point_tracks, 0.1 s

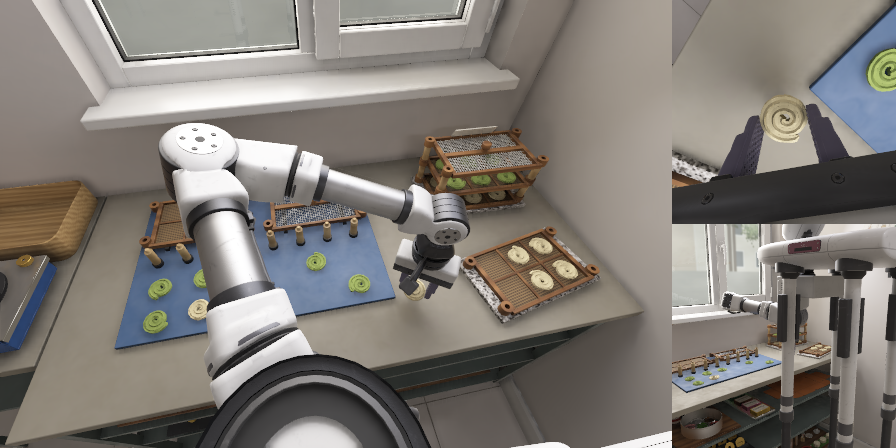R 170 136 640, 0 64 77, -92 -31 26, 44. Base. Head -10 50. Camera 1401, 0 -64 -77
0: (428.1, 255.2, 0.548)
1: (429.7, 292.2, 0.632)
2: (400.0, 281.3, 0.648)
base: (0.000, 0.000, 0.000)
head: (-0.176, 0.878)

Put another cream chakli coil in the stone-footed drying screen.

0: (458.4, 253.3, 0.548)
1: (455.8, 290.3, 0.632)
2: (426.2, 279.8, 0.649)
